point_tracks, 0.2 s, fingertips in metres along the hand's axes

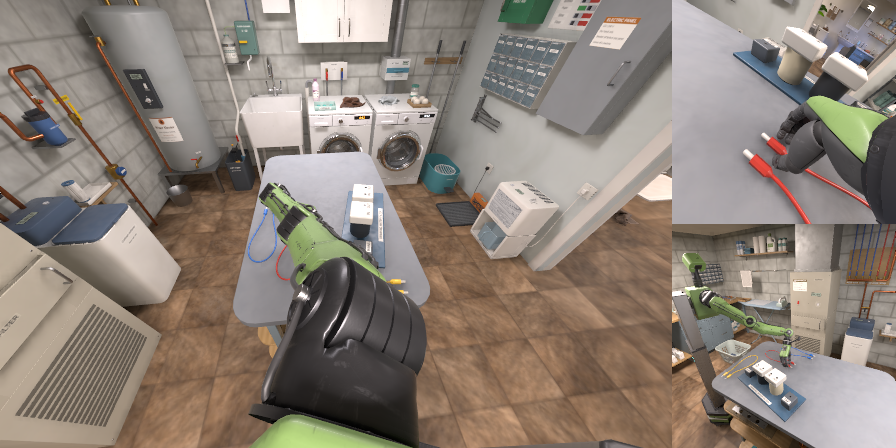R -114 -3 929, 0 60 80, 99 -11 8, 26, tips 15 26 124, 24 68 125, 6 68 125, -10 40 66. Base. Head -77 44. Camera 664, 0 -72 -69
0: (304.3, 203.0, 0.833)
1: (301.9, 222.9, 0.928)
2: (313.1, 221.7, 0.931)
3 thumb: (0.015, 0.026, 0.124)
4 index: (0.024, 0.068, 0.125)
5 middle: (0.006, 0.068, 0.125)
6 ring: (-0.010, 0.040, 0.066)
base: (0.000, 0.000, 0.000)
head: (-1.352, 0.768)

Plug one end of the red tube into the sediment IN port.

0: (304.8, 204.6, 0.838)
1: (302.0, 224.1, 0.933)
2: (313.2, 222.9, 0.937)
3 thumb: (0.015, 0.026, 0.125)
4 index: (0.024, 0.067, 0.125)
6 ring: (-0.010, 0.040, 0.067)
